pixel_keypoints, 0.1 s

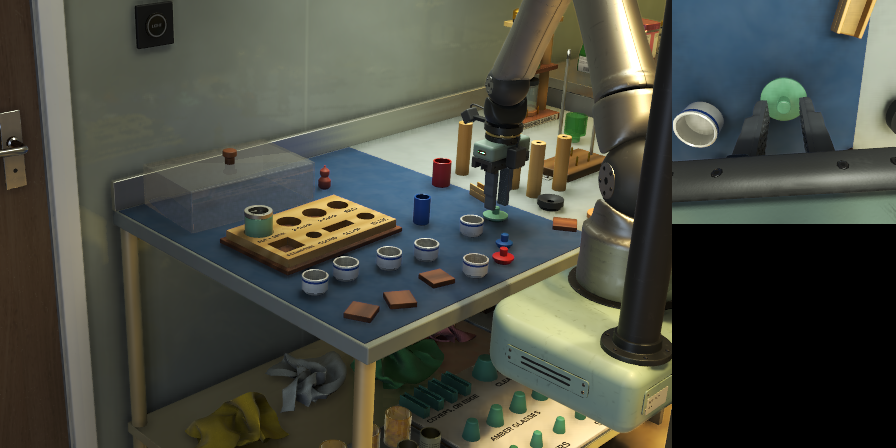R 300 -43 1927, -3 92 39, 73 -25 64, 28. Camera 738, 3 -92 -39

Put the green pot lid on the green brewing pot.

R664382502650476502666467502
